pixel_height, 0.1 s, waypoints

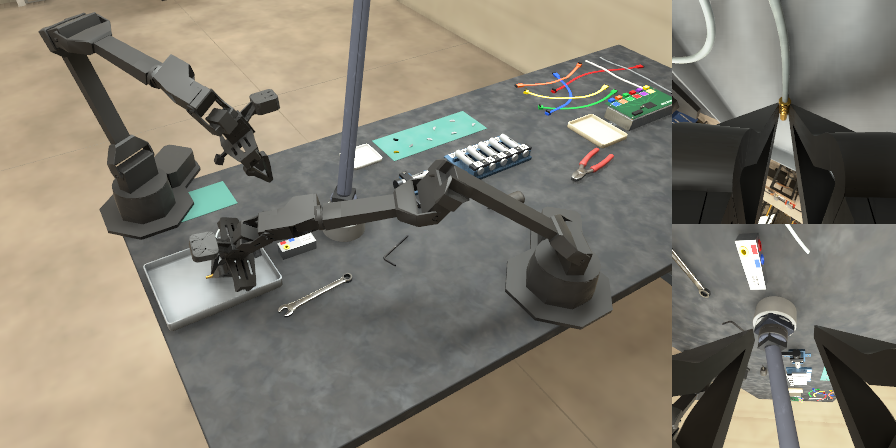R -146 677 906, 48 87 14, -42 9 90, 46. L -254 842 776, -62 77 14, 31 41 -86, 7. Camera 863, 0 67 74, 100 0 0

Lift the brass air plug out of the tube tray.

R264170187500500500500 L214272021500500498493
